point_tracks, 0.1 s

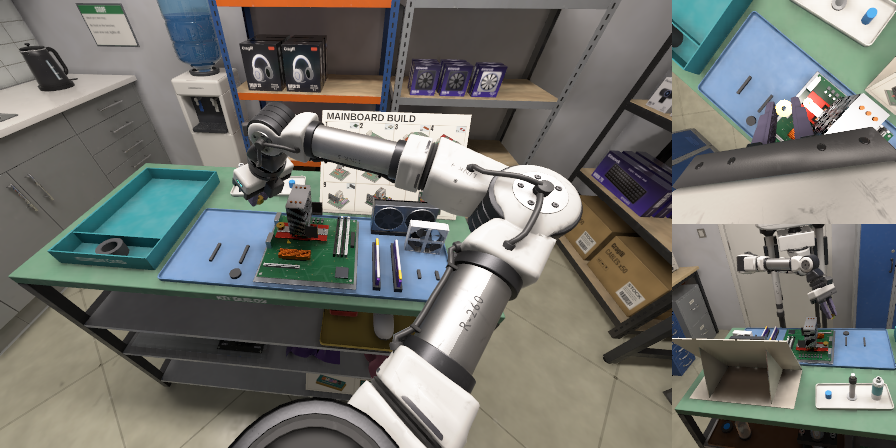R -180 -62 608, -36 40 84, 68 -50 53, 21. Base. Head -11 43. Camera 540, 0 -73 -68
0: (264.5, 166.3, 0.507)
1: (250.0, 200.5, 0.597)
2: (264.8, 192.6, 0.619)
base: (0.000, 0.000, 0.000)
head: (-0.197, 0.747)

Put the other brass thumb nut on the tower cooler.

0: (296.1, 153.0, 0.501)
1: (276.3, 190.2, 0.589)
2: (289.1, 182.7, 0.611)
